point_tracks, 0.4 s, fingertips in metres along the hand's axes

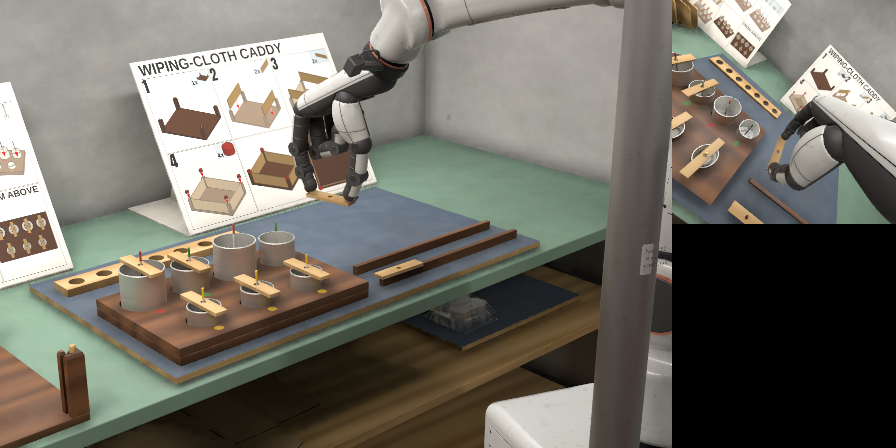R -6 -58 1557, 2 94 34, -76 -21 61, 33, tips 22 32 176, 22 107 178, 9 63 91, -14 60 82, -31 58 74. Base. Camera 1413, -1 -94 -34
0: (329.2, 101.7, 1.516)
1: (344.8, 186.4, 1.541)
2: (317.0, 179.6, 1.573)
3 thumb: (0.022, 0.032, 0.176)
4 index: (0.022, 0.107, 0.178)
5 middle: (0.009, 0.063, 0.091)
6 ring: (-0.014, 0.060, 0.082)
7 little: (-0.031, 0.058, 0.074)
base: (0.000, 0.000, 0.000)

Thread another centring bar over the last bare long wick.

0: (270.0, 95.4, 1.466)
1: (281.5, 182.6, 1.494)
2: (264.0, 177.0, 1.520)
3 thumb: (0.022, 0.036, 0.176)
4 index: (0.022, 0.105, 0.177)
5 middle: (0.009, 0.063, 0.092)
7 little: (-0.030, 0.058, 0.075)
